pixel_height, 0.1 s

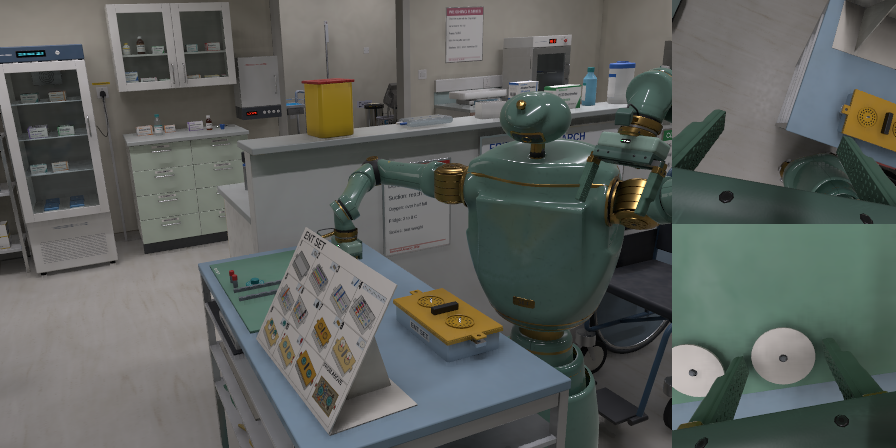R 3 652 1591, 0 100 0, -43 0 90, 74. L 481 290 1016, -39 89 -22, -50 -1 87, 110. Base. Camera 679, -1 29 96, 100 5 0

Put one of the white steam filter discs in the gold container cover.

R347278026500500500482 L610200389 B500500500
